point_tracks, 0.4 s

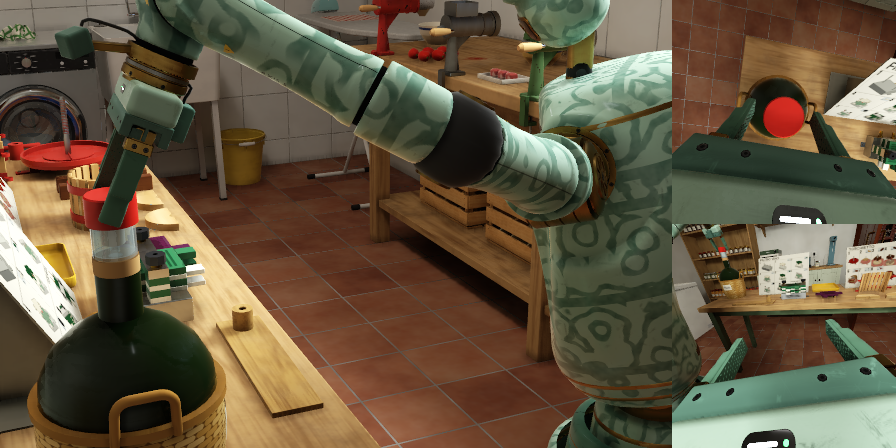R 338 -110 1776, -84 25 -48, -55 -38 75, 110. L -221 -24 882, -39 91 16, -32 -29 90, 77. Base. Camera 603, -2 -95 -32
0: (552.3, 153.5, 1.834)
1: (531.4, 177.9, 1.728)
2: (485.7, 155.8, 1.825)
10: (151.4, 83.4, 0.863)
11: (103.0, 185.9, 0.925)
12: (112.7, 212.9, 0.838)
base: (0.000, 0.000, 0.000)

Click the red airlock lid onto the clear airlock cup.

0: (552.4, 153.5, 1.834)
1: (531.5, 177.9, 1.728)
2: (485.8, 155.8, 1.825)
10: (194.9, 47.3, 0.867)
11: (143.8, 151.8, 0.929)
12: (157.6, 175.0, 0.842)
